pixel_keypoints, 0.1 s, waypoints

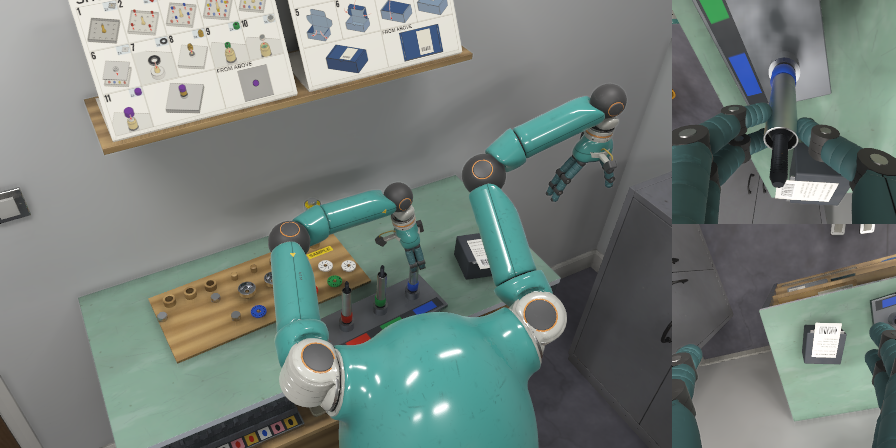R 576 -86 1540, 1 74 67, -97 18 -19, 126, tips 0 -75 146, 12 74 147, -12 74 147. L 208 98 1733, 25 69 68, -21 -64 74, 16, tips 0 17 145, 12 -17 146, -12 -15 146. Base. Camera 1376, -1 -74 -67

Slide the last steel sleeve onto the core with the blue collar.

R755382501770436501715452500 L569507500575545502579562498t500502500i500498500m500498500 B500500500
